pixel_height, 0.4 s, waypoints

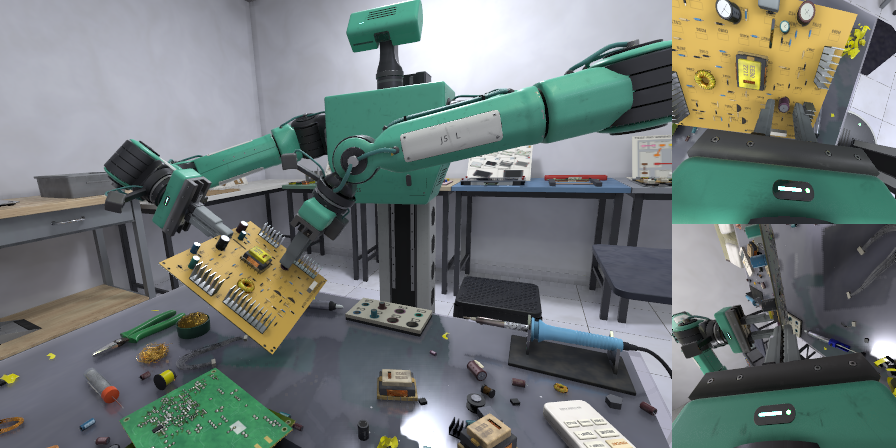R -203 132 570, 77 60 -22, -57 80 18, 2. L -87 178 574, -58 79 18, 28 -2 96, 28. Base. Camera 333, -1 21 98, 100 5 0

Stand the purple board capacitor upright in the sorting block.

R222233203499500499498 L291255155500500500472 B500500500
